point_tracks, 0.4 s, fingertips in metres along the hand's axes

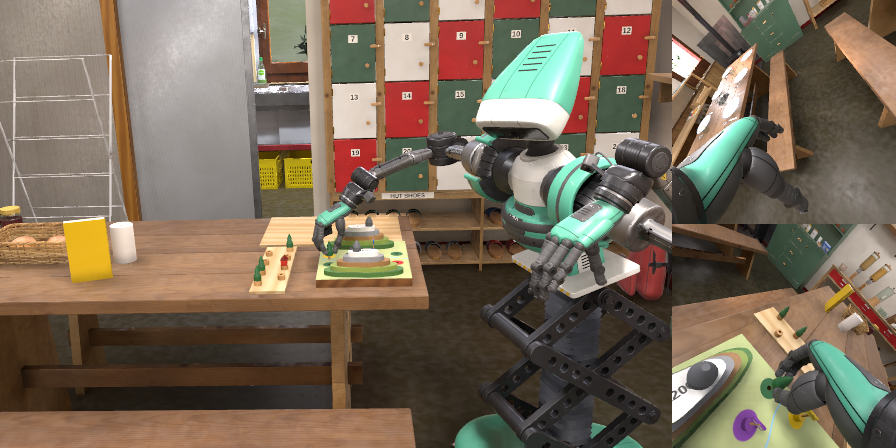R -18 72 1934, -2 96 27, -96 6 -27, 13, tips 15 32 124, 23 61 125, 6 60 126, -10 42 56, -22 41 51. L 366 94 1070, 4 96 29, 96 -11 25, 96, tips 15 12 123, 21 -106 124, 4 -106 125, -13 -107 122, -28 -104 102. Base. Camera 693, -3 -96 -29
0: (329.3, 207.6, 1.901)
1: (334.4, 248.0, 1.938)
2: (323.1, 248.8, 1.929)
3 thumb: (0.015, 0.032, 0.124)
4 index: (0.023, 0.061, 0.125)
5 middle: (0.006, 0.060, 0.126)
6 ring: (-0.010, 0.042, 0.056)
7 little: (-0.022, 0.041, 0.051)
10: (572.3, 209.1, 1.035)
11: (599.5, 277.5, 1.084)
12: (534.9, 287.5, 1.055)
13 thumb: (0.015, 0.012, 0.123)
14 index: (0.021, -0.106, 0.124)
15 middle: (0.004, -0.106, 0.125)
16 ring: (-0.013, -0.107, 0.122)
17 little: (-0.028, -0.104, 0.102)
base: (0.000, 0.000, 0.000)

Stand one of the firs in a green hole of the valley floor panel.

0: (329.6, 209.6, 1.900)
1: (332.1, 249.9, 1.938)
2: (325.3, 250.4, 1.932)
3 thumb: (0.015, 0.043, 0.121)
4 index: (0.022, 0.056, 0.124)
5 middle: (0.006, 0.055, 0.123)
6 ring: (-0.010, 0.043, 0.056)
7 little: (-0.021, 0.041, 0.052)
10: (572.4, 209.2, 1.035)
11: (599.5, 277.5, 1.084)
12: (535.0, 287.6, 1.055)
